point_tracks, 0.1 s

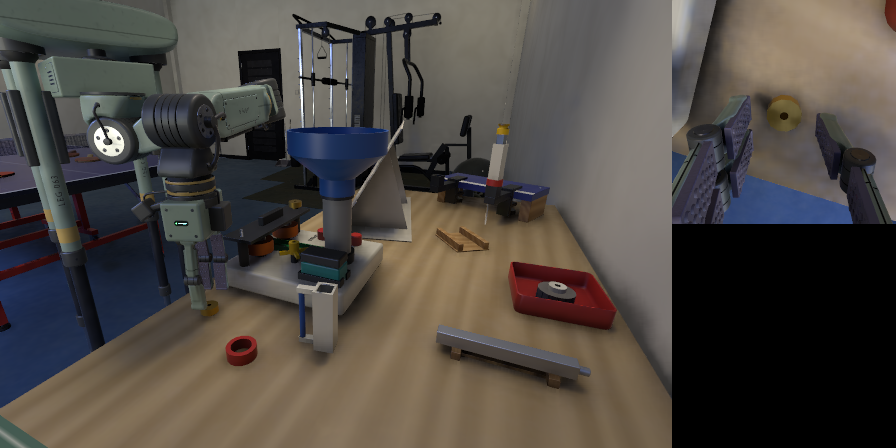R -200 98 515, 0 94 34, -4 34 -94, 46. Base. Camera 313, 0 -94 -34
0: (194.5, 212.7, 0.475)
1: (213.6, 276.4, 0.546)
2: (196.2, 298.5, 0.484)
base: (0.000, 0.000, 0.000)

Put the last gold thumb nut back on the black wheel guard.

0: (196.3, 225.0, 0.481)
1: (214.9, 286.4, 0.552)
2: (198.0, 309.4, 0.491)
